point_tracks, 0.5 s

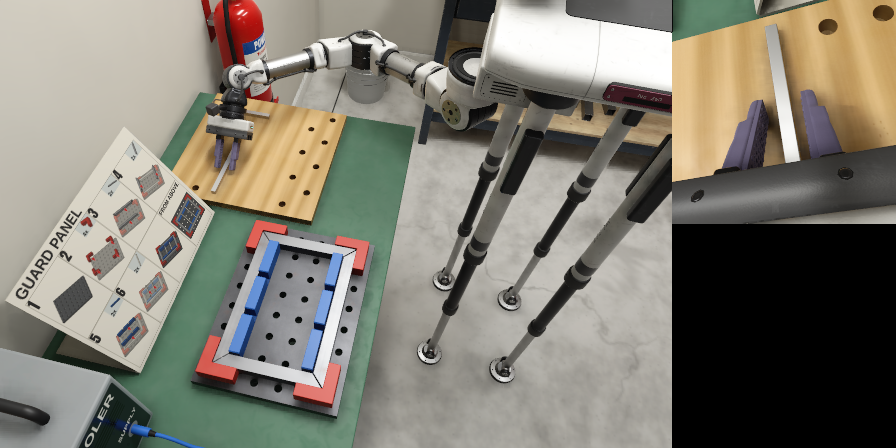R -291 -156 1288, -17 97 15, -97 -19 13, 30. Base. Camera 999, 0 -58 -82
0: (230.7, 117.5, 1.270)
1: (233.1, 165.2, 1.285)
2: (215.3, 161.8, 1.292)
base: (0.000, 0.000, 0.000)

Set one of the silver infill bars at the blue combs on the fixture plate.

0: (230.7, 117.5, 1.270)
1: (227.8, 164.2, 1.287)
2: (220.6, 162.8, 1.289)
